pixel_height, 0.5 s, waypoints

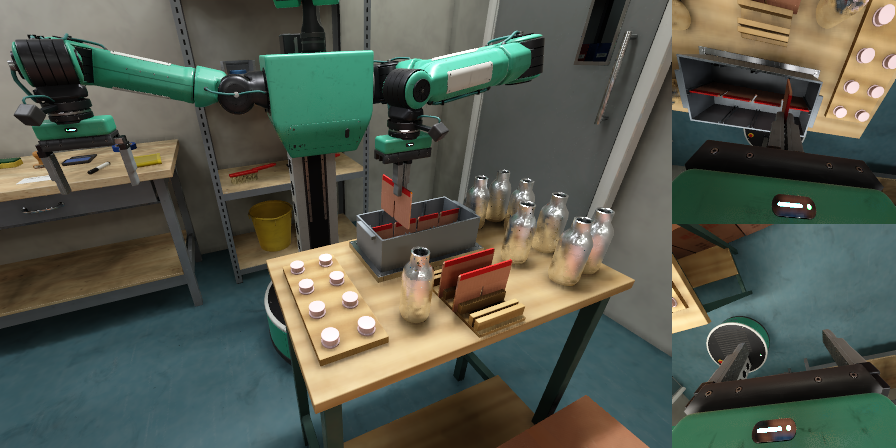R -469 209 584, 0 100 0, -96 0 -28, 110. L 133 277 661, 0 100 0, -93 0 -36, 2. Base. Camera 466, -2 48 88, 100 4 0

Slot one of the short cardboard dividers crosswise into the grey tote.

R099182257500500500500 L398208141500500500498 B500500500
